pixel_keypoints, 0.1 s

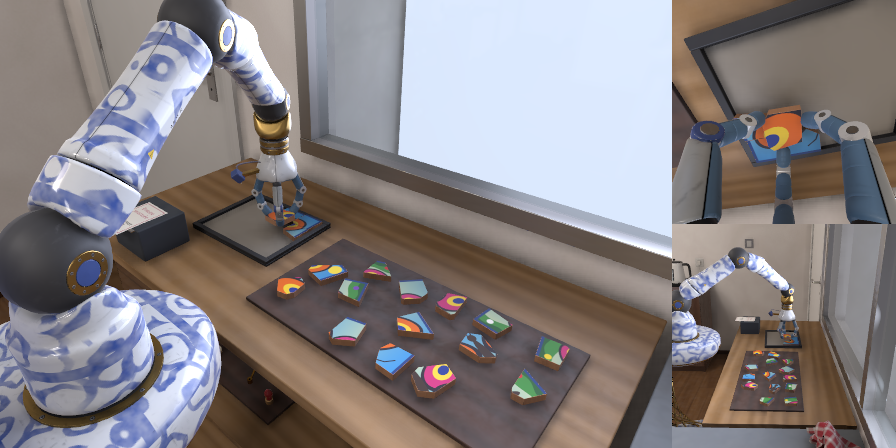R -124 -25 1085, 1 86 51, -9 -51 86, 47, tips 0 -33 146, 26 15 146, -27 15 146. Base. Camera 576, -2 -86 -51

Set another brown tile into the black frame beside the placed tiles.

R440411505444493511443475499t500504499i496497498m503497499
